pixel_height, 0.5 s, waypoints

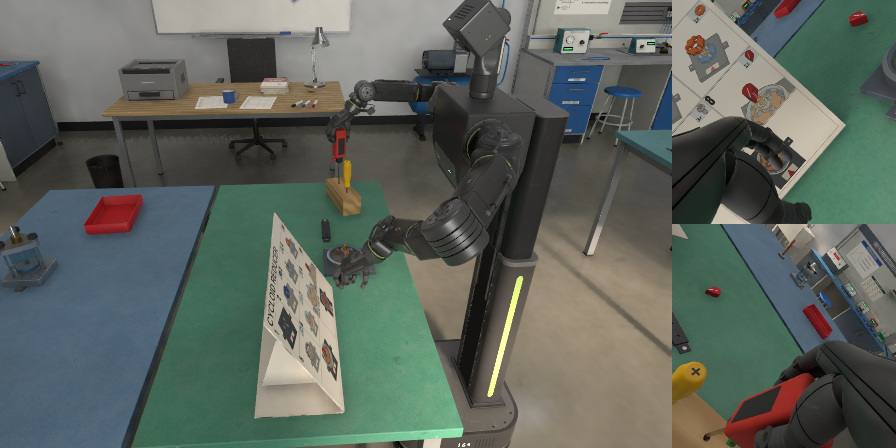R 10 605 1616, -5 100 7, -92 -2 -39, 36, tips 13 9 105, 18 58 106, 4 58 105, -10 58 101, -23 54 92. L 45 765 965, 0 100 0, 99 0 -11, 42, tips 12 -12 104, 20 -67 105, 5 -67 105, -8 -34 55, -18 -33 50. Base. Camera 854, 0 51 86, 100 0 0

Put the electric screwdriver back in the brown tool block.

R338141244500500500484t500535491i499483495m500490497r500493498l500500500 L352284089500500500501t500500500i500500500m500500500r500500499l500500500
